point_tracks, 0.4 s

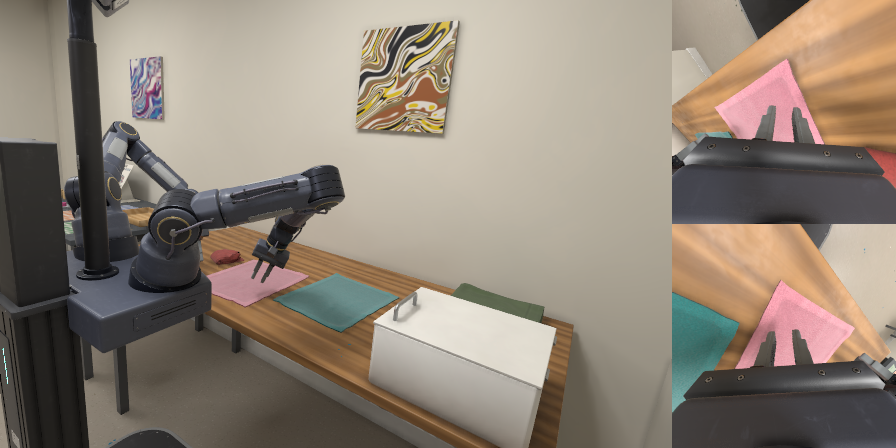R -256 175 1216, -48 83 29, -88 -43 -21, 23. L -500 126 1345, 20 98 -9, -39 17 91, 23. Base. Camera 550, 8 -97 -23
0: (273.5, 246.6, 1.180)
1: (263.9, 278.4, 1.220)
2: (252.0, 273.2, 1.211)
10: (193.6, 225.4, 1.356)
11: (198.7, 257.8, 1.364)
12: (199.2, 256.8, 1.325)
base: (0.000, 0.000, 0.000)

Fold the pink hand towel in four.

0: (275.9, 240.2, 1.214)
1: (270.6, 272.8, 1.253)
2: (256.4, 269.9, 1.230)
10: (203.8, 222.0, 1.370)
11: (207.9, 253.7, 1.392)
12: (205.1, 254.3, 1.341)
